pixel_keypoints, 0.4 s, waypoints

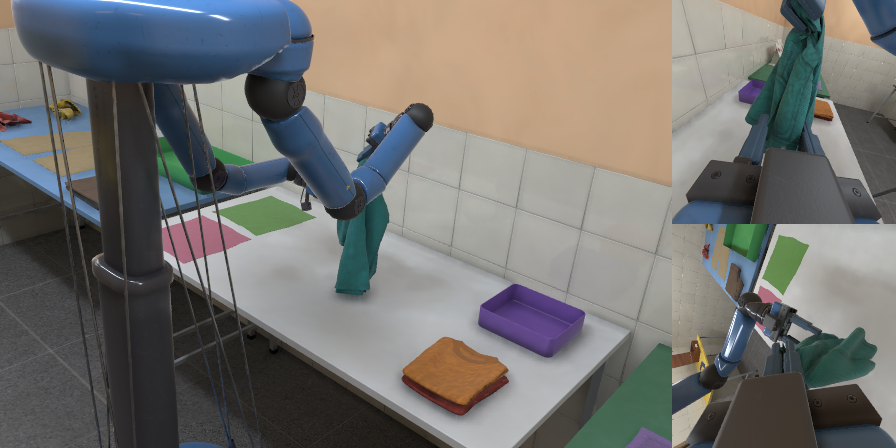R 76 -181 1804, -59 38 71, 76 56 33, 7. L 38 -73 1869, 78 43 -46, -60 29 -74, 43. Base. Camera 953, 5 -91 -40

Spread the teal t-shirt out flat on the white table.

R555370500 L481435500507464502518457498 B500500500
